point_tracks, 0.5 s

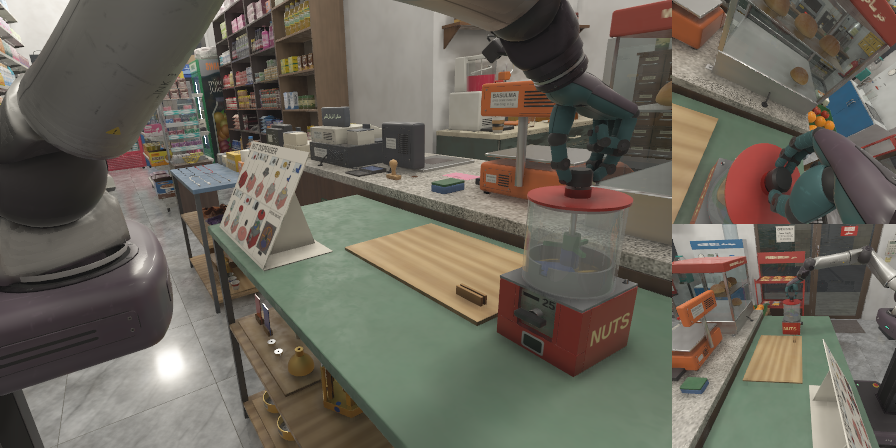R 333 -70 540, 7 95 31, 98 -11 13, 25, tips 15 27 124, 23 67 124, 7 67 124, -10 40 63, -21 39 57. Base. Camera 391, -7 -95 -31
0: (590.4, 78.7, 0.502)
1: (563.4, 173.3, 0.537)
2: (593.3, 170.2, 0.543)
3: (0.015, 0.027, 0.124)
4: (0.023, 0.067, 0.124)
5: (0.007, 0.067, 0.124)
6: (-0.010, 0.040, 0.063)
7: (-0.021, 0.039, 0.057)
base: (0.000, 0.000, 0.000)

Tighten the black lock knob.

0: (589.7, 77.7, 0.504)
1: (567.2, 169.4, 0.553)
2: (589.8, 171.8, 0.528)
3: (0.017, 0.038, 0.121)
4: (0.022, 0.063, 0.124)
5: (0.006, 0.061, 0.122)
6: (-0.010, 0.041, 0.058)
7: (-0.021, 0.040, 0.053)
